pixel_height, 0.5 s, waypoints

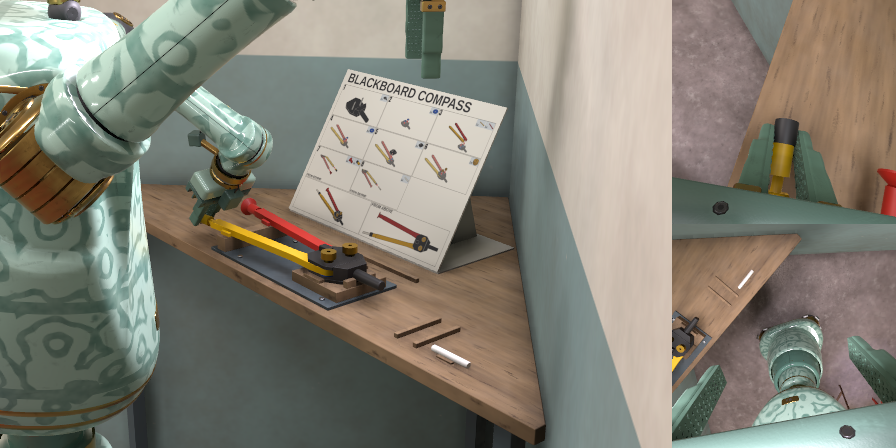R 100 217 1173, 0 100 0, 8 0 -100, 110. L -242 620 1762, -43 79 44, 72 1 70, 19. Base. Camera 662, 0 34 94, 100 0 0

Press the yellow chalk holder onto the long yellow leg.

R421056444 L204216042500500500491 B500500500
